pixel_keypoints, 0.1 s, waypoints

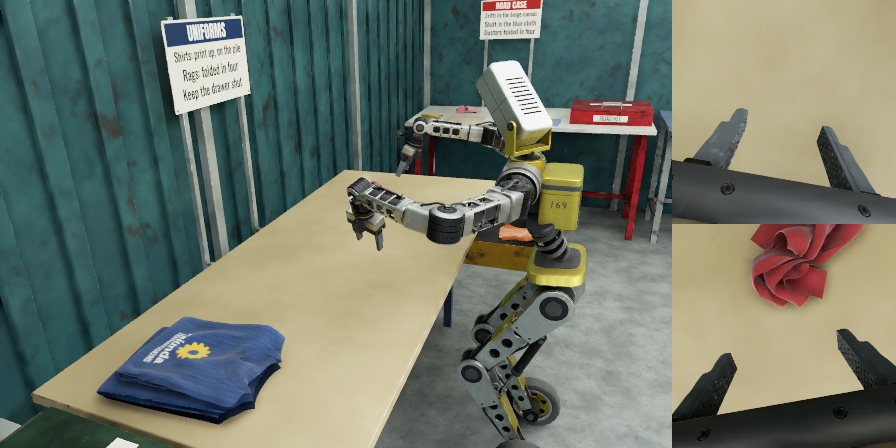R 284 -230 2304, -29 82 49, 40 -36 84, 100. L 103 52 1657, 17 69 70, 74 38 -55, 70. Base. Camera 1620, -5 -93 -37

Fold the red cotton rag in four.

R575381500561424500569413500 L527483501 B500500500
